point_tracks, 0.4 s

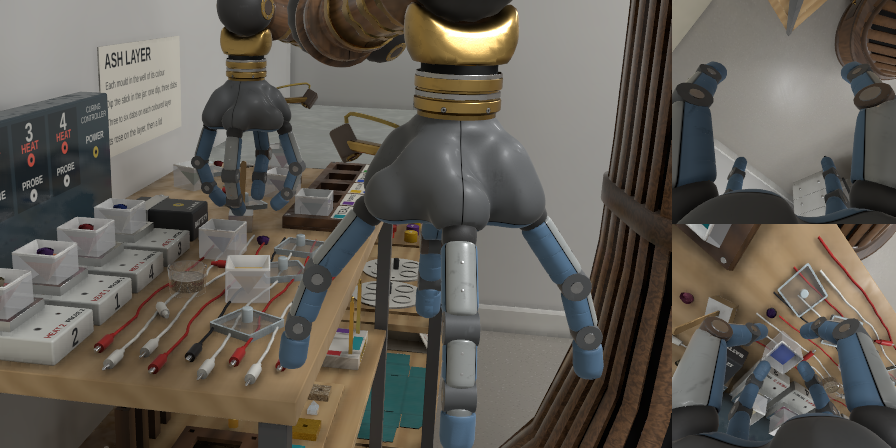R -134 -42 1263, -1 96 29, -22 28 -94, 70, tips 0 -45 179, 45 0 179, 0 45 179, -44 0 179. L 78 97 618, -3 96 27, 2 -27 96, 195, tips 0 110 179, 110 0 179, 0 -110 179, -110 0 179. Camera 399, 3 -96 -27
0: (246.2, 118.0, 1.229)
1: (256.4, 188.8, 1.305)
2: (237.9, 203.2, 1.221)
3: (0.000, -0.045, 0.179)
4: (0.045, 0.000, 0.179)
5: (0.000, 0.045, 0.179)
6: (-0.044, 0.000, 0.179)
10: (449.6, 196.6, 0.585)
11: (427.4, 299.8, 0.721)
12: (456.0, 424.7, 0.514)
13: (0.000, 0.110, 0.179)
14: (0.110, 0.000, 0.179)
15: (0.000, -0.110, 0.179)
16: (-0.110, 0.000, 0.179)

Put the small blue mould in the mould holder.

0: (221.5, 127.2, 1.213)
1: (232.1, 198.8, 1.289)
2: (211.6, 213.5, 1.204)
3: (0.000, -0.044, 0.178)
6: (-0.045, 0.000, 0.179)
10: (449.7, 196.6, 0.585)
11: (427.5, 299.6, 0.721)
12: (456.1, 424.9, 0.514)
